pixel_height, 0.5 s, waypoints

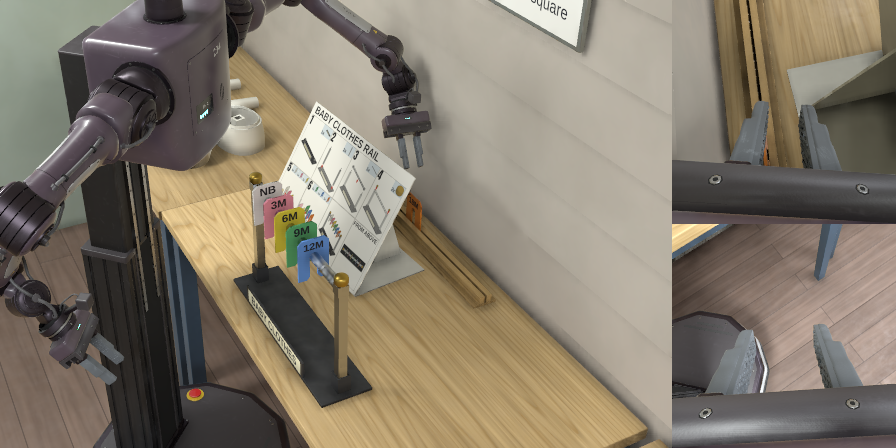R -419 1253 1356, 64 77 -4, -6 0 -100, 46. L 192 1204 2034, 17 77 -62, -97 2 -24, 24. Base. Camera 1430, 0 56 83, 100 0 0

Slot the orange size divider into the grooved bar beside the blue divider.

R111366177500500500500 L413184136491476499500 B500500500
